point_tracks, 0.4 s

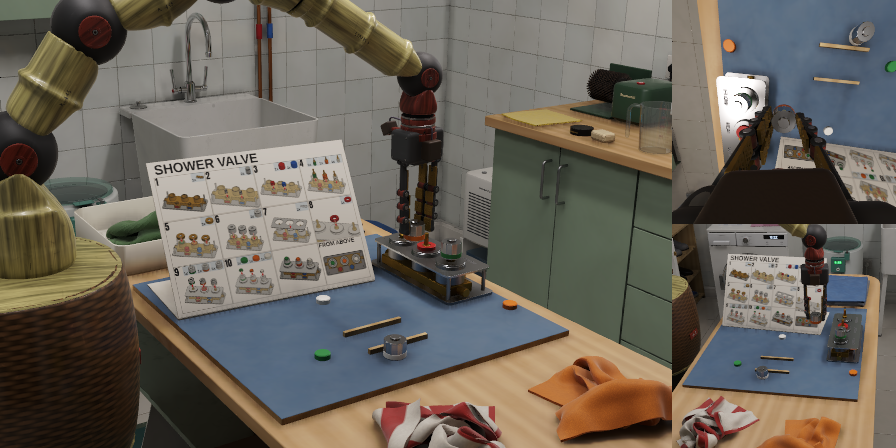R 149 -5 1808, -1 95 31, -76 20 -61, 38. Base. Camera 755, 1 -95 -32
0: (415.8, 158.5, 1.770)
1: (424.4, 217.1, 1.826)
2: (402.5, 223.1, 1.790)
base: (0.000, 0.000, 0.000)

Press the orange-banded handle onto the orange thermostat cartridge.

0: (426.1, 149.3, 1.863)
1: (432.6, 205.6, 1.916)
2: (415.4, 210.3, 1.887)
